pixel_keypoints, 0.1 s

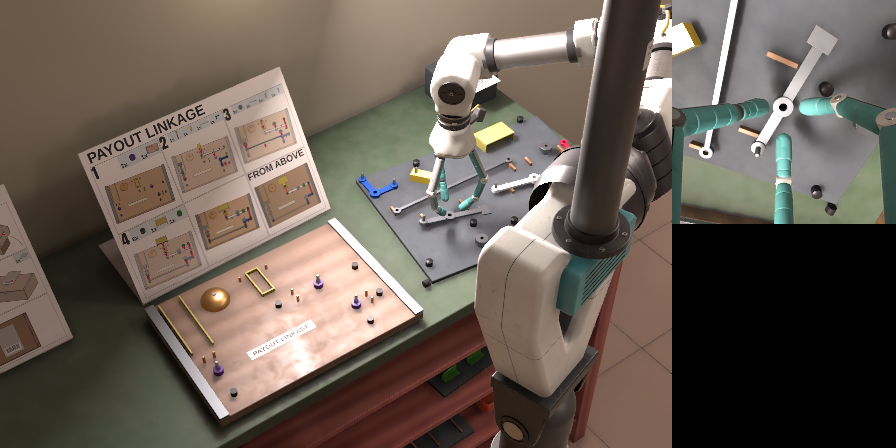R 220 -38 1955, 5 72 70, 32 65 -69, 31, tips 0 -22 199, 19 11 199, -19 11 199. Base. Camera 1395, -4 -72 -70

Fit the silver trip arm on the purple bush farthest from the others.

R614406505607465503617487505t500501500i499499500m500500500 B500500500
